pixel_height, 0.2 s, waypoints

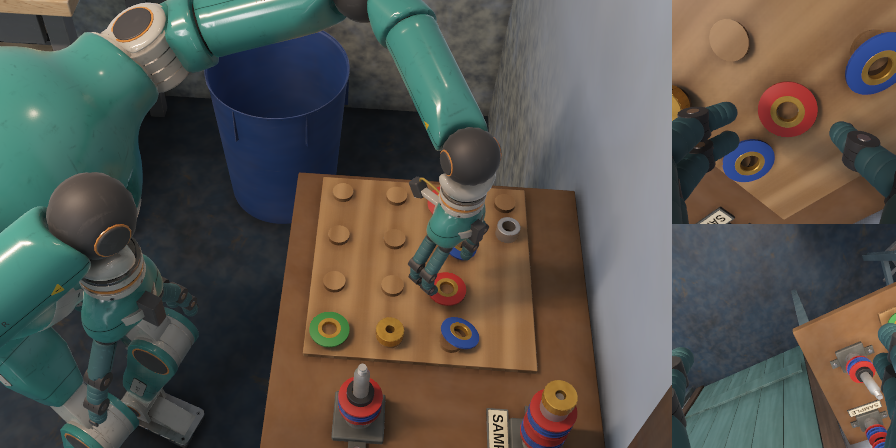R -195 789 433, 0 100 0, 47 0 88, 126, tips 0 -75 146, 12 74 147, -12 74 147. L 171 1012 700, -1 100 -1, 75 2 66, 65, tips 0 42 145, 12 -41 147, -12 -40 147. Base. Camera 1089, 1 79 61, 100 -1 0

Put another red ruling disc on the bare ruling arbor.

R140353299 L448265073500500500501t500500500i500500500m500500500 B500500500
